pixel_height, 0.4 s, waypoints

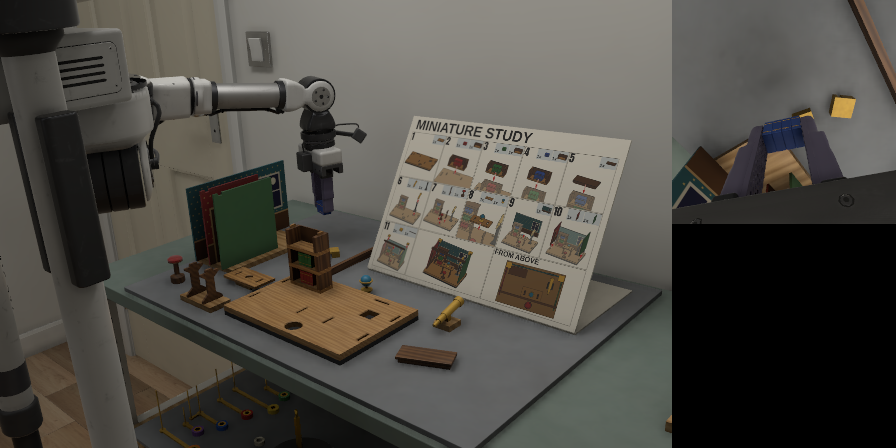R -55 447 1416, 1 100 0, 44 0 -90, 31. Base. Camera 543, -2 33 94, 100 7 0

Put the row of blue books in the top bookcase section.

R311175192499476500469 B500500500
